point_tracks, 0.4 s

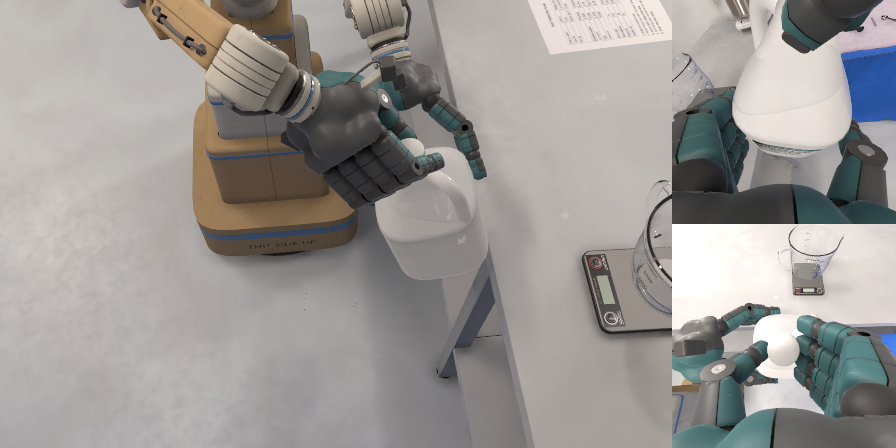R 92 -93 879, 72 30 63, 5 88 -47, 35, tips 0 -33 182, 43 28 181, 14 28 181, -14 28 181, -43 28 181. L 144 -78 1016, 30 95 8, -95 29 14, 139, tips 0 93 180, 43 -73 188, 14 -73 188, -14 -73 188, -43 -73 188. Camera 1852, -1 -48 -88
0: (339.5, 119.7, 0.803)
1: (400.2, 138.1, 0.892)
2: (404.1, 171.7, 0.866)
3: (0.000, -0.033, 0.182)
4: (0.043, 0.028, 0.181)
5: (0.014, 0.028, 0.181)
6: (-0.014, 0.028, 0.181)
7: (-0.043, 0.028, 0.181)
10: (403.7, 100.0, 1.006)
11: (377.8, 188.5, 1.027)
12: (475.4, 158.1, 1.004)
13: (0.000, 0.093, 0.180)
14: (0.043, -0.073, 0.188)
15: (0.014, -0.073, 0.188)
16: (-0.014, -0.073, 0.188)
17: (-0.043, -0.073, 0.188)

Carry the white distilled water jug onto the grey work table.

0: (349.4, 98.1, 0.788)
1: (420.6, 108.6, 0.861)
2: (428.1, 131.5, 0.841)
3: (0.000, -0.009, 0.174)
4: (0.043, 0.015, 0.177)
5: (0.014, 0.015, 0.177)
6: (-0.014, 0.015, 0.177)
7: (-0.043, 0.015, 0.177)
10: (421.8, 76.8, 0.988)
11: (422.4, 168.4, 1.003)
12: (504.8, 117.4, 0.969)
13: (0.000, 0.060, 0.188)
14: (0.043, -0.060, 0.190)
15: (0.014, -0.060, 0.190)
16: (-0.014, -0.060, 0.190)
17: (-0.043, -0.060, 0.190)
